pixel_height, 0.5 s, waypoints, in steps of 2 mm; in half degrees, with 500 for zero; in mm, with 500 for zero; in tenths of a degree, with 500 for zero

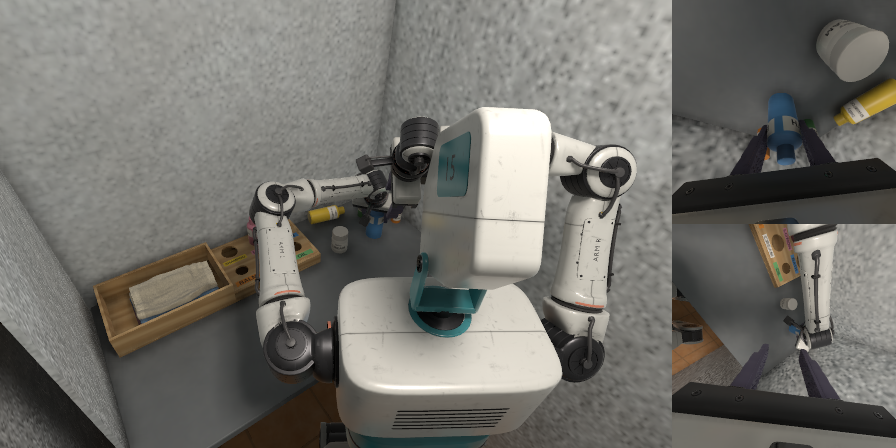R 149 531 689, 0 87 50, -1 -50 87, 57. L 162 797 946, 14 85 51, -96 0 26, 53. Base. Camera 1666, 3 66 75, 100 -4 0

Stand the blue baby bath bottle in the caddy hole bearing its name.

R391199568500500500500 L376212442500500500496 B500500500
